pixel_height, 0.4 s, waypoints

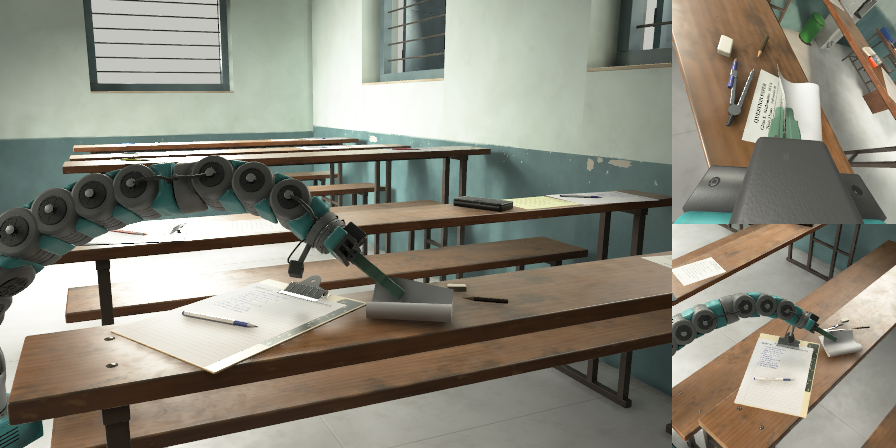R 97 307 947, 74 55 -39, -14 -44 -89, 2. Camera 602, 0 20 98, 100 1 0

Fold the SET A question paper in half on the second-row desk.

R397289294535505494542
